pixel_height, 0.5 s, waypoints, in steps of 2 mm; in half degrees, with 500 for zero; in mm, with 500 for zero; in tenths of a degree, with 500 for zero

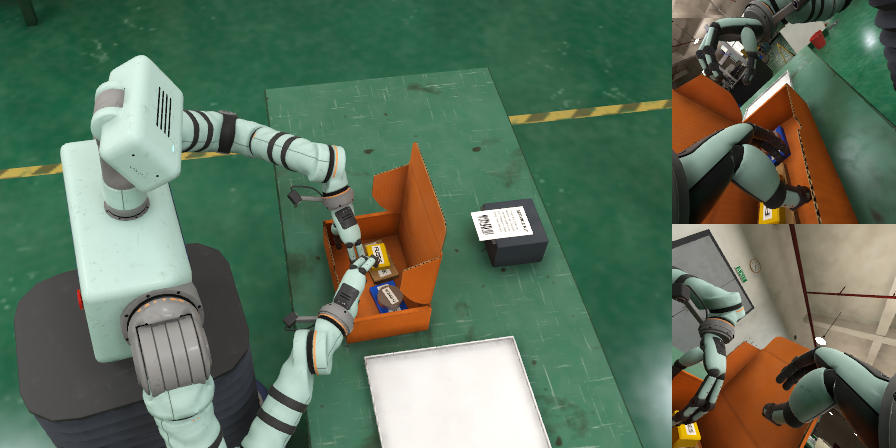R 52 1170 814, 42 56 72, 34 -83 45, 28, tips 13 19 104, 18 59 105, 4 60 105. L 18 1277 932, 2 100 -3, -51 4 86, 46, tips 15 -9 104, 18 -69 105, 4 -68 105. Base. Camera 2140, 0 78 62, 100 0 0

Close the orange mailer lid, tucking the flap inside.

R384228520479510529500t500500500i500500500m500500500 L343203461474502489498t499499500i500501500m500500500 B500500500
